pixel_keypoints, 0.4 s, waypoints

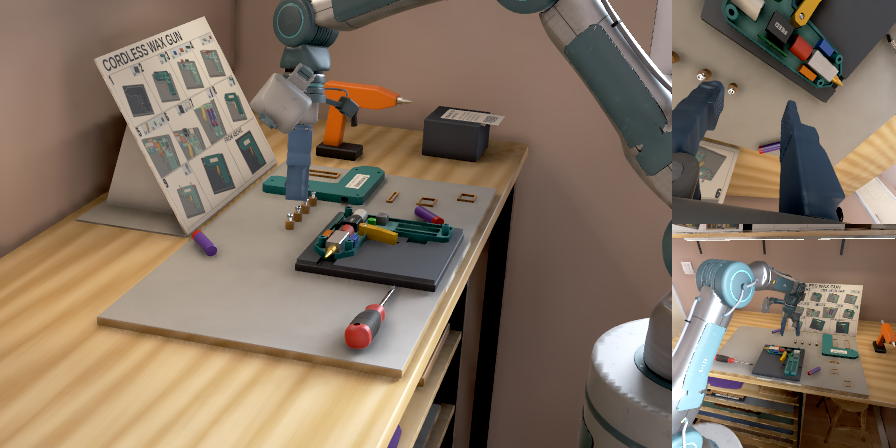R -58 -47 1663, -6 99 12, 4 12 -99, 69. Base. Camera 628, 5 -94 -35

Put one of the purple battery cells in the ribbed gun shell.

R368365460361480465380497469 B500500500
